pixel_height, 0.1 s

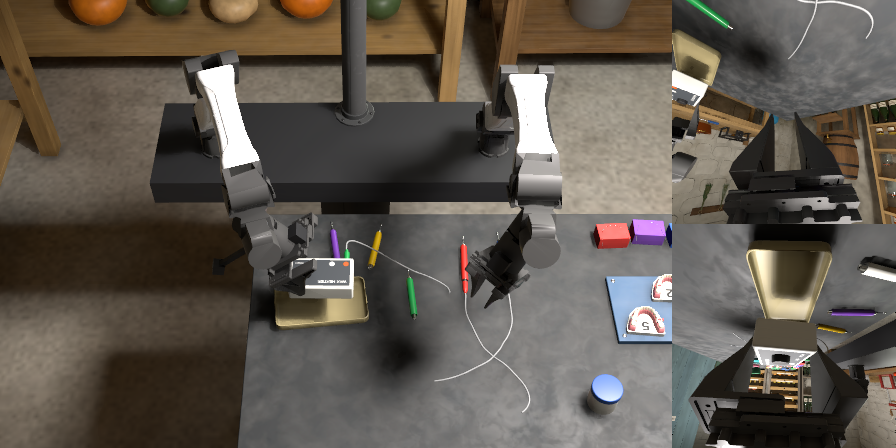R -101 1385 981, 62 78 1, 0 -1 100, 70. L 219 1296 868, -51 79 -35, 73 18 -66, 27. Camera 1496, -2 78 62, 100 2 0

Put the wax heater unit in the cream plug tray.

R296279093501489500490
